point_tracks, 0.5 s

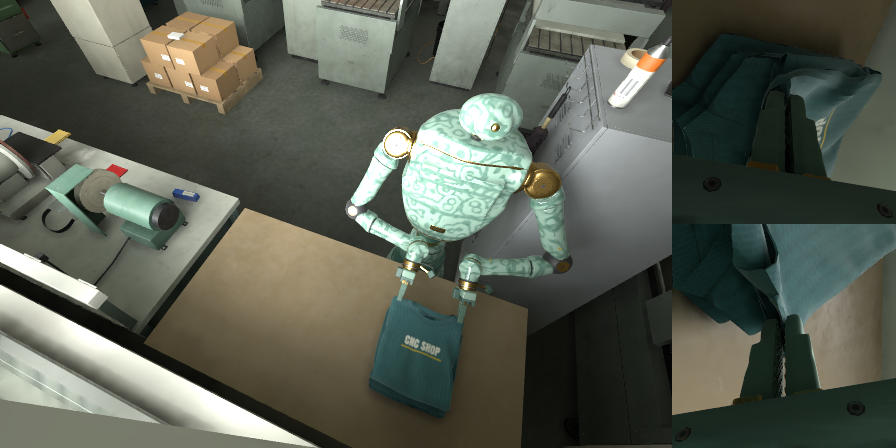R 253 290 1240, -31 95 10, -23 3 -97, 4. L 472 362 1195, -18 98 8, -16 5 -99, 2. Base. Camera 1283, 2 -58 -81
0: (409.0, 268.0, 1.228)
1: (399.0, 295.5, 1.252)
2: (398.9, 297.1, 1.228)
10: (465.7, 287.8, 1.185)
11: (459.5, 319.2, 1.184)
12: (458.2, 317.1, 1.206)
base: (0.000, 0.000, 0.000)

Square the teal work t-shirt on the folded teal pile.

0: (410.1, 268.4, 1.237)
1: (400.1, 295.6, 1.262)
2: (400.0, 297.3, 1.237)
10: (464.3, 287.2, 1.196)
11: (457.4, 318.0, 1.197)
12: (456.3, 316.2, 1.216)
